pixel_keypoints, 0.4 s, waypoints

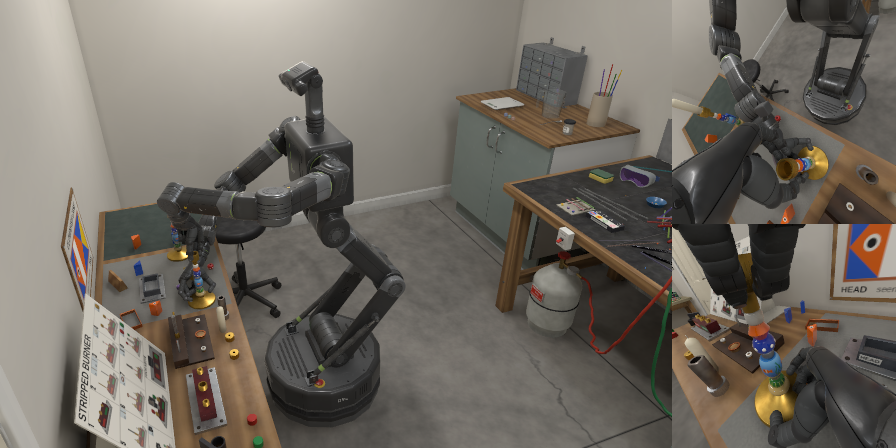R -442 239 1719, 47 87 -13, -76 33 -56, 36, tips 15 11 112, 15 82 113, 6 43 74, -10 40 66, -22 39 60. L -442 95 1633, -1 98 22, -8 21 -97, 38, tips 15 -20 125, 24 -72 125, 6 -73 125, -10 -40 61, -21 -39 55. Base. Camera 1943, -1 -86 -51

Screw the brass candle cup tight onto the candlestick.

R351562503372606502359614506t496503500i498499501m500500499l500500500 L344492492362545507353543492t500500500i500500500m501500500r500500503l500500503 B501500500
